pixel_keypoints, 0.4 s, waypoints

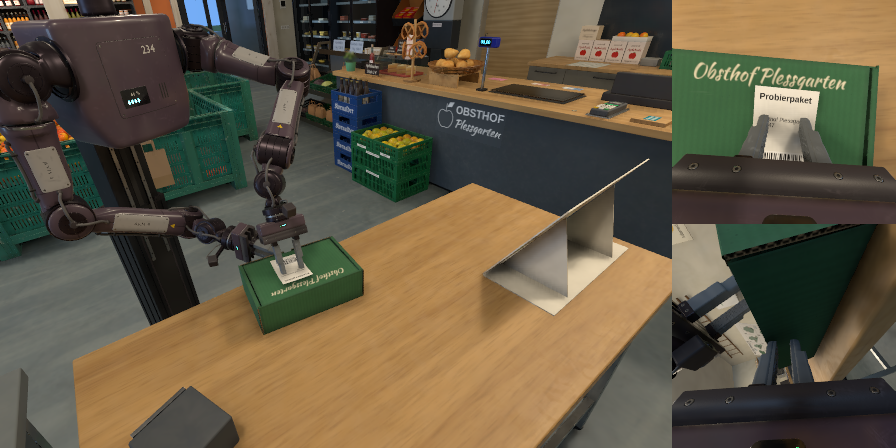R -165 83 979, 93 31 -21, -7 70 71, 14. L -109 104 883, 23 96 16, -89 27 -36, 36. Base. Camera 1427, -5 -85 -53

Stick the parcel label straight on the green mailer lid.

R403523499440540502440549496 L437482543438554544459543543 B500499501
